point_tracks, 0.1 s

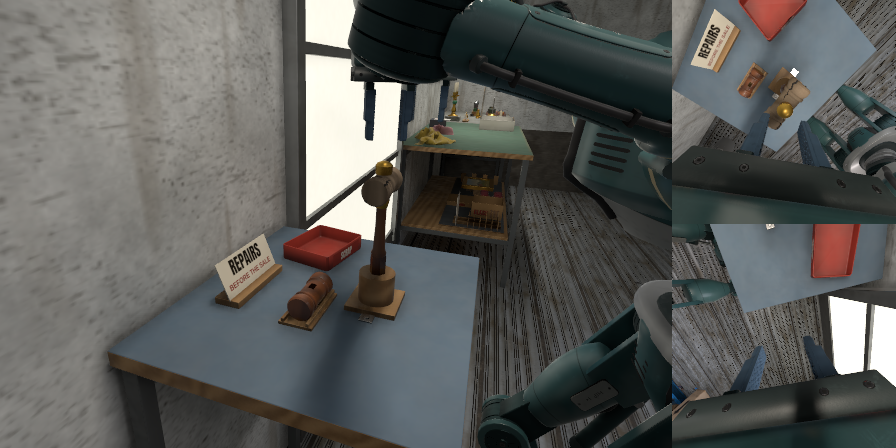R 197 -237 887, -1 94 35, -93 -14 33, 54. L 77 -142 626, -3 94 35, 100 0 9, 41. Base. Camera 390, 2 -94 -35
0: (430.3, 55.1, 0.845)
1: (442.2, 115.3, 0.875)
2: (408.3, 113.7, 0.899)
10: (390.7, 46.7, 0.585)
11: (404.2, 131.6, 0.629)
12: (365.5, 131.0, 0.624)
base: (0.000, 0.000, 0.000)

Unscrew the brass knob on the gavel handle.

0: (430.1, 55.1, 0.845)
1: (442.1, 115.3, 0.875)
2: (408.1, 113.7, 0.899)
10: (388.5, 66.2, 0.596)
11: (401.9, 148.3, 0.640)
12: (363.9, 147.9, 0.635)
